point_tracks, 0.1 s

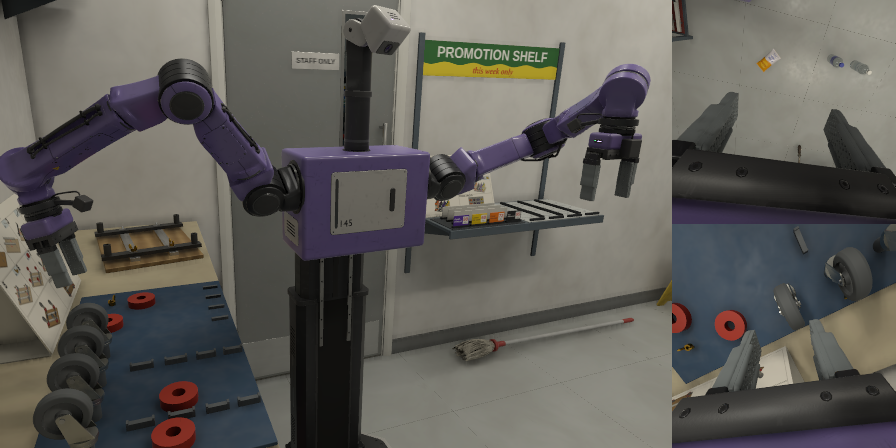R -525 99 922, 23 93 29, 7 28 -96, 54. L 562 -65 974, -2 96 27, 92 -9 38, 94. Base. Camera 550, 2 -96 -27
0: (44.7, 216.4, 0.888)
1: (78.0, 266.3, 0.958)
2: (60.2, 280.6, 0.887)
10: (615.1, 133.4, 0.941)
11: (623.2, 190.0, 0.996)
12: (585.1, 193.5, 0.952)
base: (0.000, 0.000, 0.000)

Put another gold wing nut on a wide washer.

0: (44.7, 216.1, 0.891)
1: (77.9, 265.9, 0.961)
2: (60.1, 280.0, 0.890)
10: (614.2, 132.9, 0.941)
11: (622.6, 189.5, 0.996)
12: (584.4, 193.2, 0.952)
base: (0.015, 0.000, 0.046)
